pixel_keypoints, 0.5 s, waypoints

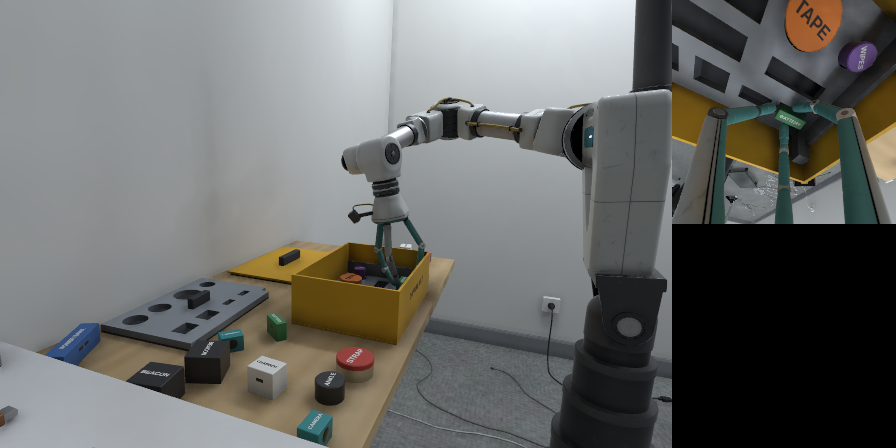R 150 132 941, 18 97 15, 38 -21 90, 30, tips 0 -21 199, 19 11 200, -18 11 199. Base. Camera 343, 2 -98 -19

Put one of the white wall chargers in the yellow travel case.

R555455505561536502567526508t500501500i500500500m500500501
